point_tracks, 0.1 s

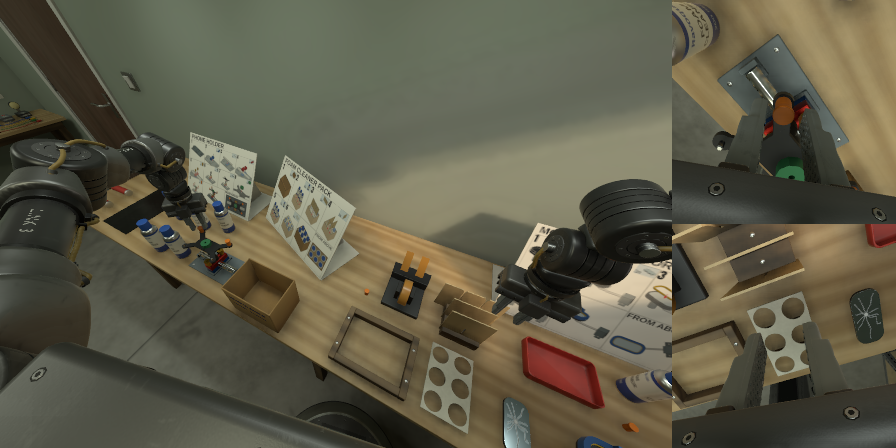R 372 193 491, 0 70 71, 83 40 -39, 31. L -481 6 793, 0 70 71, 97 -18 18, 27. Base. Camera 727, 0 -70 -71
0: (542.6, 284.1, 0.405)
1: (493.7, 305.9, 0.501)
2: (520.1, 318.8, 0.481)
10: (181.0, 198.0, 0.707)
11: (204.9, 223.5, 0.797)
12: (190.3, 226.0, 0.789)
base: (0.000, 0.000, 0.000)

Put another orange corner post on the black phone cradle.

0: (542.9, 284.4, 0.405)
1: (493.9, 306.1, 0.501)
2: (520.3, 319.0, 0.481)
10: (179.8, 194.2, 0.687)
11: (204.4, 221.0, 0.777)
12: (189.5, 223.1, 0.769)
